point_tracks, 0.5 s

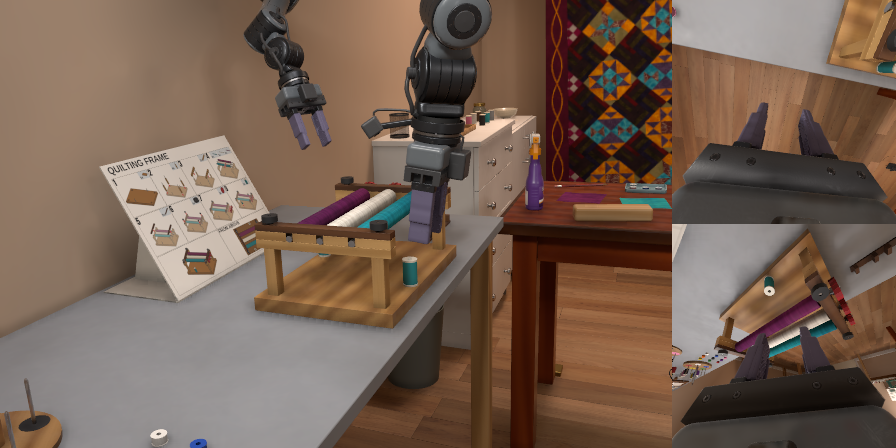R -45 -180 1423, 33 93 -17, 82 -19 54, 44. L 124 6 909, -7 95 32, 42 -26 87, 44. Base. Camera 1262, -6 -96 -26
0: (296.0, 90.2, 1.443)
1: (301.4, 141.7, 1.405)
2: (326.1, 138.0, 1.440)
10: (434.6, 141.6, 0.871)
11: (431.6, 221.1, 0.937)
12: (417.6, 233.7, 0.881)
base: (0.000, 0.000, 0.000)

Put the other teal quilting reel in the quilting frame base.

0: (295.1, 82.8, 1.445)
1: (300.7, 134.1, 1.408)
2: (325.4, 130.5, 1.442)
